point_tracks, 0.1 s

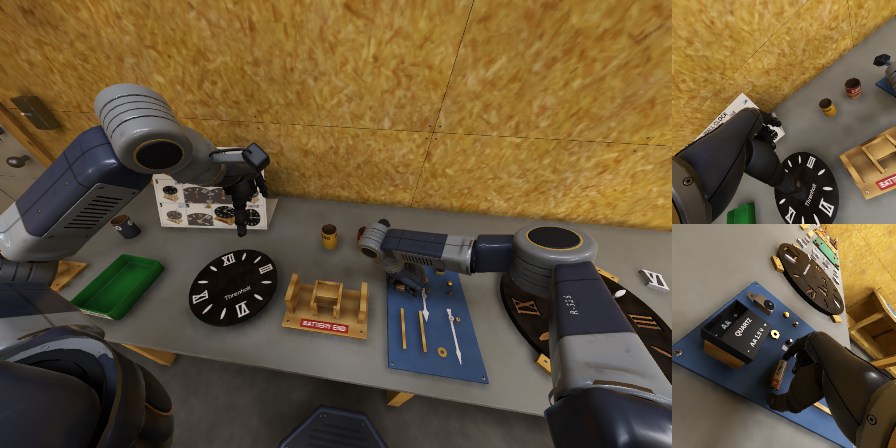R 207 188 675, 0 71 71, 99 10 -10, 40, tips 15 9 125, 15 84 125, 6 44 74, -10 40 66, -22 39 60. L -168 -29 462, 1 71 70, -14 70 -70, 72, tips 15 12 123, 15 -105 124, 6 -44 75, -10 -40 66, -21 -39 60. Base. Camera 632, 0 -71 -70
0: (413.4, 261.9, 0.590)
1: (393.5, 284.0, 0.678)
2: (413.8, 286.5, 0.672)
3: (0.015, 0.009, 0.125)
4: (0.015, 0.084, 0.125)
5: (0.006, 0.044, 0.074)
6: (-0.010, 0.040, 0.066)
7: (-0.022, 0.039, 0.060)
10: (234.7, 155.2, 0.377)
11: (243.8, 224.6, 0.429)
12: (261.7, 195.3, 0.494)
13: (0.015, 0.012, 0.123)
14: (0.015, -0.105, 0.124)
15: (0.006, -0.044, 0.075)
16: (-0.010, -0.040, 0.066)
17: (-0.021, -0.039, 0.060)
base: (0.000, 0.000, 0.000)

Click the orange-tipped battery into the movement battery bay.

0: (413.1, 262.0, 0.591)
1: (394.1, 284.1, 0.678)
2: (412.7, 286.5, 0.673)
3: (0.015, 0.012, 0.125)
4: (0.015, 0.079, 0.125)
6: (-0.010, 0.041, 0.066)
7: (-0.021, 0.039, 0.060)
10: (234.8, 155.2, 0.377)
11: (243.9, 224.5, 0.429)
12: (261.7, 195.4, 0.494)
14: (0.015, -0.106, 0.124)
16: (-0.010, -0.040, 0.067)
17: (-0.022, -0.039, 0.060)
